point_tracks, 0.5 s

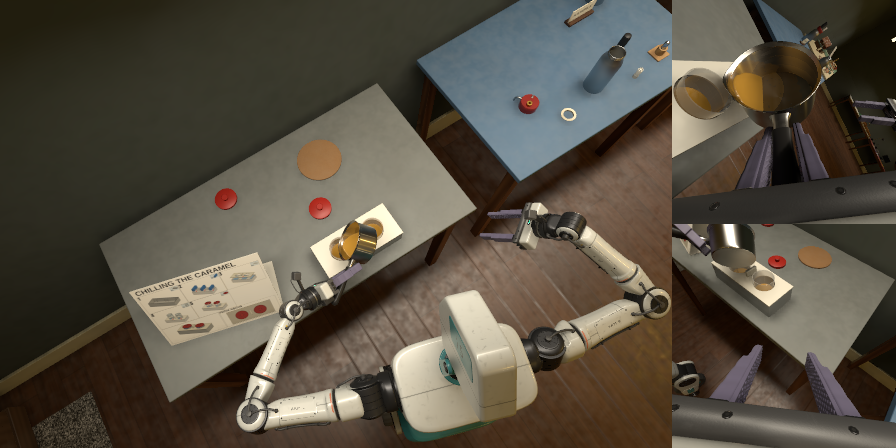R 473 6 1407, -55 0 84, 41 -87 27, 64. L 61 145 1480, 75 -45 48, 43 -22 -87, 27. Base. Camera 1630, -8 -32 -94
0: (522.8, 225.0, 1.306)
1: (483.8, 236.7, 1.396)
2: (492.5, 213.1, 1.418)
10: (325.7, 286.4, 1.422)
11: (357.3, 266.5, 1.460)
12: (350.5, 268.5, 1.501)
base: (0.000, 0.000, 0.000)

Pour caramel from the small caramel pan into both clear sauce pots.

0: (522.9, 225.1, 1.306)
1: (483.9, 236.8, 1.396)
2: (492.6, 213.2, 1.418)
10: (324.7, 282.9, 1.417)
11: (353.9, 264.3, 1.472)
12: (350.5, 264.9, 1.489)
